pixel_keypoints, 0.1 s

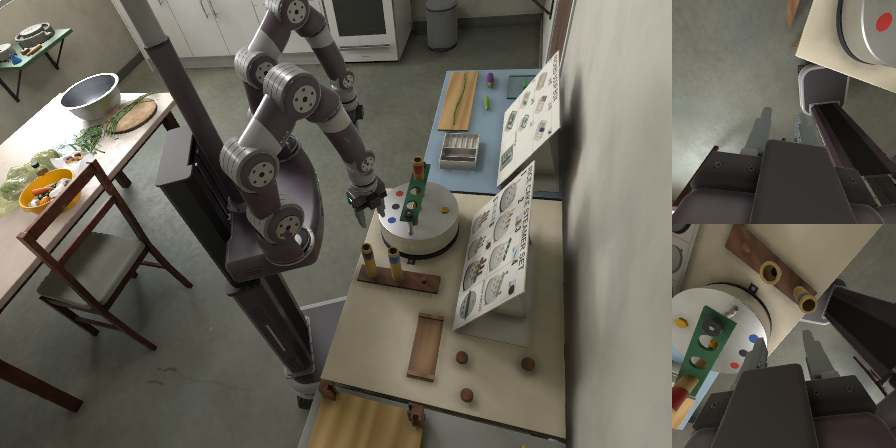R 100 -20 1192, 20 63 75, -85 49 -19, 52. L 62 -297 1436, 20 64 74, -17 77 -62, 36. Base. Camera 1116, -21 -64 -74

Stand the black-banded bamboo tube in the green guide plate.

R522467493539500494518519492 L511324500516376500518361500 B500500500
